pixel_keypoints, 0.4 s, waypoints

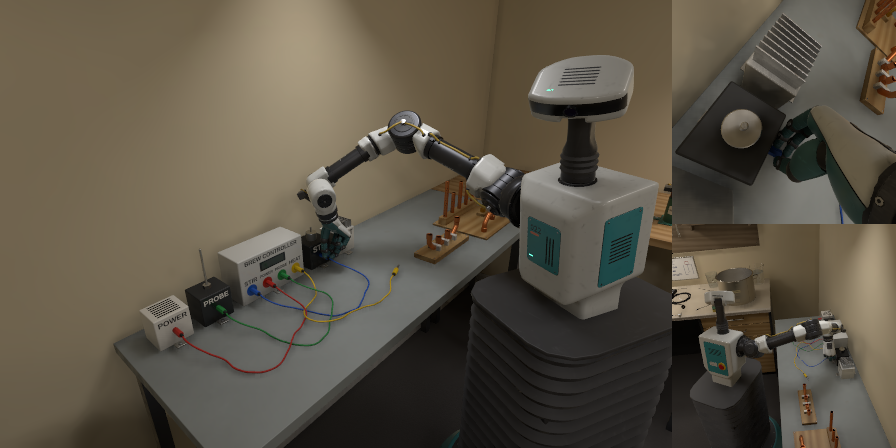R -26 97 1309, -24 95 22, 68 0 73, 6, tips 13 34 124, 24 57 125, 4 53 125, -10 43 56, -22 42 51. Base. Camera 661, -4 -92 -40

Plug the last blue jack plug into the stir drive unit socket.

R502485491485540481501538504t503479499i499522500m503526500r500498509l501498506 B500500500
